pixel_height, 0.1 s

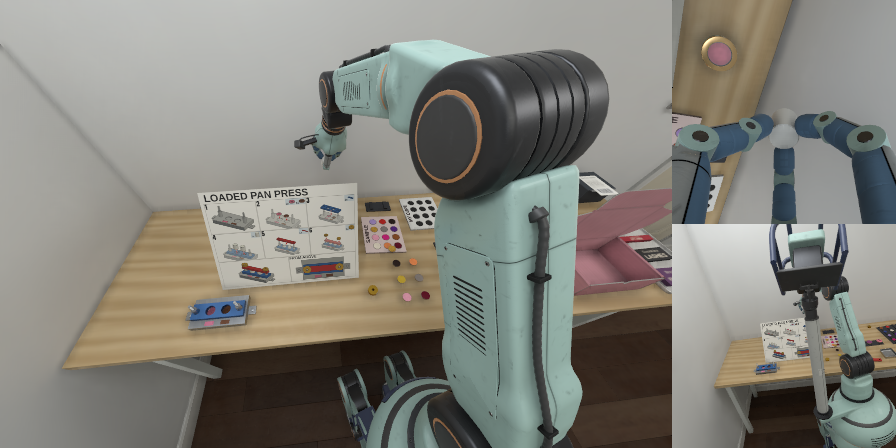R -30 400 599, -16 90 41, 7 -40 91, 20, tips 0 -18 146, 16 9 146, -15 9 146. Base. Camera 659, 0 77 64, 100 0 0

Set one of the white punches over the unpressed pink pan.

R316152299499500503485t500506497i495497497m507496496 B500500500
